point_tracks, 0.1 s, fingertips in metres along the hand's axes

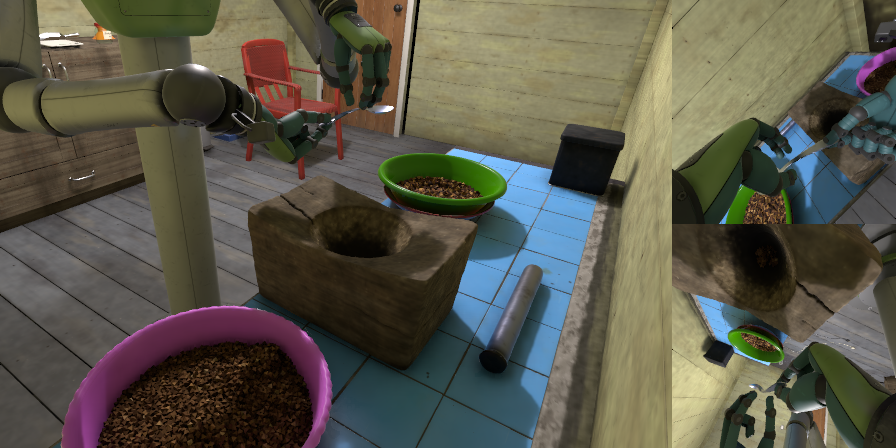R -19 -162 678, 74 -46 49, 0 74 68, 0, tips 15 41 123, 17 52 125, 6 45 63, -10 43 56, -22 42 51. L 37 -211 712, 1 90 43, -68 -30 66, 23, tips 15 -28 125, 23 -66 126, 6 -66 125, -10 -40 66, -21 -39 59. Camera 448, 4 -87 -48
0: (261.3, 149.8, 0.619)
1: (323.0, 116.2, 0.671)
2: (323.3, 127.4, 0.685)
3 thumb: (0.015, 0.041, 0.123)
4 index: (0.017, 0.052, 0.125)
5 middle: (0.006, 0.045, 0.063)
6 ring: (-0.010, 0.043, 0.056)
7 little: (-0.022, 0.042, 0.051)
10: (357.8, 18.7, 0.661)
11: (348.2, 96.5, 0.727)
12: (366.5, 99.2, 0.698)
13 thumb: (0.015, -0.028, 0.125)
14 index: (0.023, -0.066, 0.126)
15 middle: (0.006, -0.066, 0.125)
16 ring: (-0.010, -0.040, 0.066)
17 little: (-0.021, -0.039, 0.059)

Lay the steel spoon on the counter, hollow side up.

0: (261.4, 149.8, 0.619)
1: (323.1, 116.0, 0.671)
2: (323.4, 127.4, 0.685)
3 thumb: (0.021, 0.065, 0.112)
4 index: (0.021, 0.030, 0.114)
6 ring: (-0.010, 0.044, 0.055)
10: (357.4, 25.0, 0.666)
11: (347.9, 101.8, 0.731)
12: (366.2, 104.8, 0.702)
